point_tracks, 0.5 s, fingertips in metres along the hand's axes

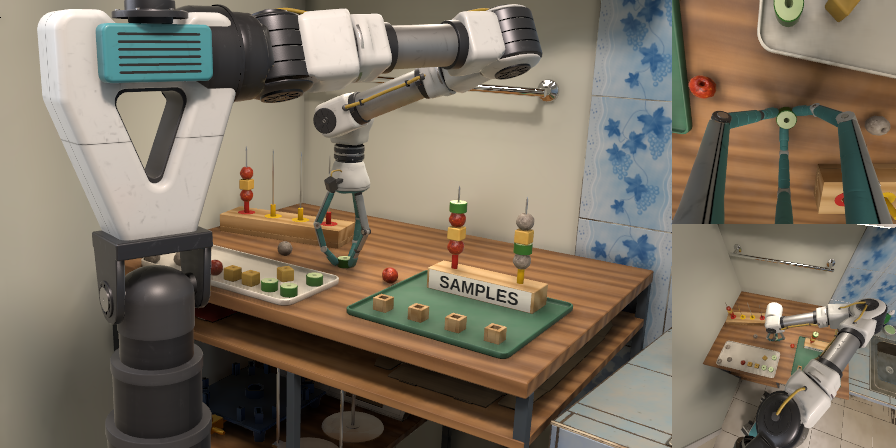R 21 72 1622, -2 97 26, -57 -22 79, 25, tips 0 -16 199, 18 11 199, -17 10 199. Base. Camera 501, 2 -97 -26
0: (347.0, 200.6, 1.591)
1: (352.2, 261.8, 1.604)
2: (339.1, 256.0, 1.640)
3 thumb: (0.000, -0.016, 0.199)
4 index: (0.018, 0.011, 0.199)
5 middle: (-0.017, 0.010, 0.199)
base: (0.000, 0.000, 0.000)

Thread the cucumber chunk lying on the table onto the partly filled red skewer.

0: (347.0, 200.6, 1.591)
1: (349.9, 260.8, 1.610)
2: (341.2, 257.0, 1.634)
3 thumb: (0.000, -0.010, 0.198)
4 index: (0.008, 0.004, 0.196)
5 middle: (-0.008, 0.006, 0.197)
